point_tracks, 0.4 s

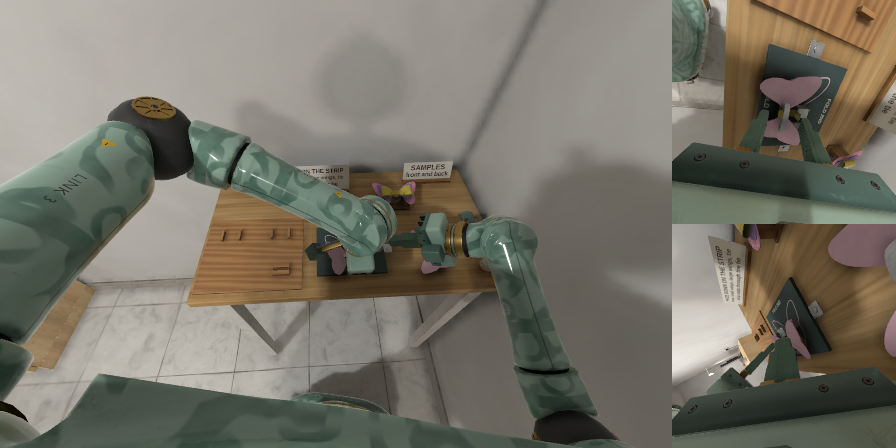R 133 37 577, -74 5 67, 50 70 50, 0. L 40 67 581, -2 31 95, -7 -95 31, 43. Base. Head 7 53. Camera 559, 0 -60 -80
0: (449.1, 239.3, 0.496)
1: (392.2, 236.6, 0.572)
2: (395.6, 242.5, 0.582)
10: (358.2, 239.3, 0.467)
11: (351.2, 239.3, 0.591)
12: (353.7, 266.5, 0.571)
base: (0.000, 0.000, 0.000)
head: (0.123, 0.927)

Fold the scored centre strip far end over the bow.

0: (449.1, 239.3, 0.496)
1: (391.9, 236.1, 0.571)
2: (395.9, 243.0, 0.583)
10: (358.3, 239.7, 0.467)
11: (351.4, 241.2, 0.590)
12: (353.6, 265.0, 0.573)
head: (0.121, 0.926)
